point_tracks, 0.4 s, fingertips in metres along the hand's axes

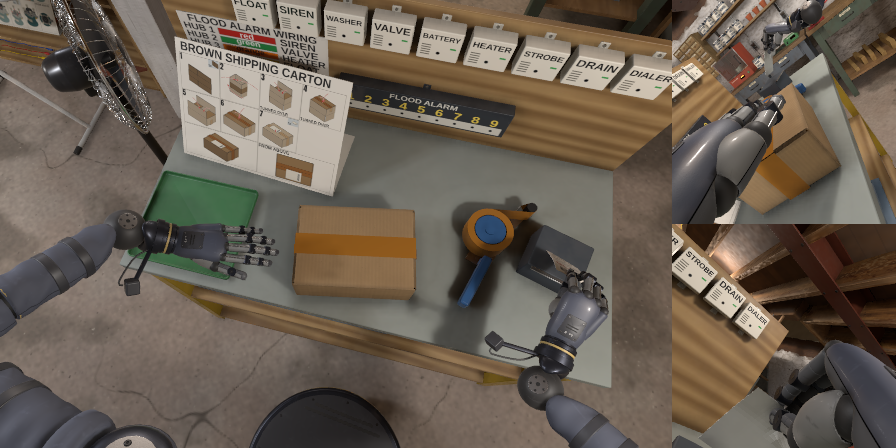R 454 104 821, 44 -51 74, 25 -72 -64, 0, tips 15 43 122, 20 52 126, 3 51 125, -12 45 119, -27 49 109. L -212 84 893, 38 36 85, -92 10 37, 30, tips 55 -104 75, 27 -144 97, 4 -153 101, -18 -145 97, -40 -121 88. Base. Camera 992, -1 -37 -93
0: (568.5, 318.7, 0.732)
1: (567.4, 280.1, 0.827)
2: (573.7, 273.4, 0.814)
3 thumb: (0.015, 0.043, 0.122)
4 index: (0.020, 0.052, 0.126)
5 middle: (0.003, 0.051, 0.125)
6 ring: (-0.012, 0.045, 0.119)
7 little: (-0.027, 0.049, 0.109)
10: (196.2, 244.8, 0.791)
11: (224.1, 263.7, 0.902)
12: (243.9, 262.1, 0.884)
13 thumb: (0.055, -0.104, 0.075)
14 index: (0.027, -0.144, 0.097)
15 middle: (0.004, -0.153, 0.101)
16 ring: (-0.018, -0.145, 0.097)
17 little: (-0.040, -0.121, 0.088)
base: (0.000, 0.000, 0.000)

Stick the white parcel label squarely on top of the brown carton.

0: (566.3, 318.4, 0.728)
1: (564.5, 279.1, 0.824)
2: (570.4, 272.2, 0.811)
3 thumb: (0.018, 0.071, 0.108)
4 index: (0.018, 0.028, 0.114)
5 middle: (0.005, 0.040, 0.119)
10: (196.4, 244.6, 0.791)
11: (224.2, 263.6, 0.903)
12: (244.2, 262.0, 0.884)
14 index: (0.027, -0.143, 0.096)
17 little: (-0.040, -0.123, 0.085)
